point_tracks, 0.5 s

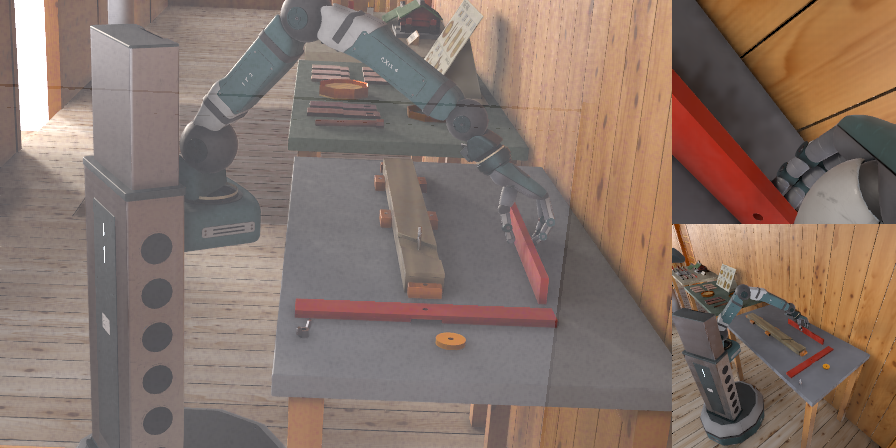R 342 23 1970, -4 99 9, 100 5 -7, 27, tips 15 26 125, 21 68 126, 4 68 126. Base. Camera 1509, 5 -94 -32
0: (525.9, 169.9, 1.959)
1: (509.2, 234.9, 1.972)
2: (534.9, 236.1, 1.969)
3: (0.015, 0.026, 0.125)
4: (0.021, 0.068, 0.126)
5: (0.004, 0.068, 0.126)
base: (0.000, 0.000, 0.000)

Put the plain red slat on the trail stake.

0: (516.9, 170.2, 1.960)
1: (500.1, 235.1, 1.973)
2: (525.8, 236.4, 1.969)
4: (0.021, 0.067, 0.126)
